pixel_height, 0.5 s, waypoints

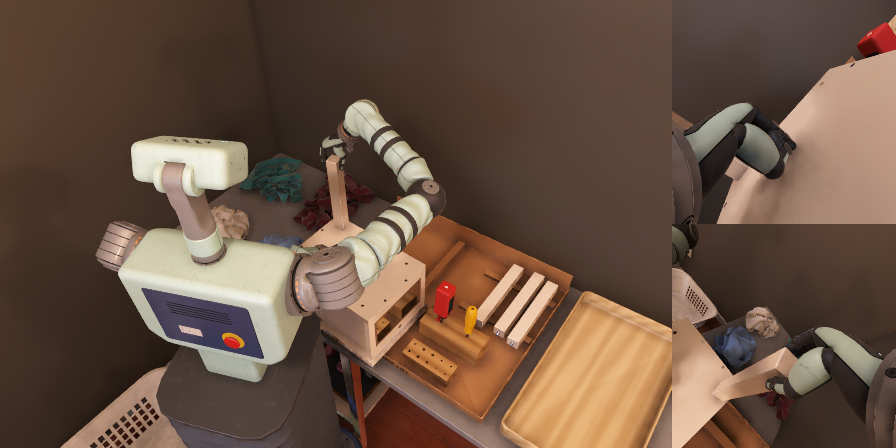R -89 899 1179, 1 100 0, -85 1 53, 27, tips 12 19 104, 18 58 105, 4 59 105. L -53 1128 1020, 33 91 26, -70 42 -57, 0, tips 18 -37 67, 15 -38 103, 5 -37 62. Base. Camera 1373, -6 69 72, 100 9 0

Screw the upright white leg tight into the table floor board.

R333164474501569500484t510549468i498466482m500479491 L353263234500500502500t500500500i502511495m499500500 B500500500
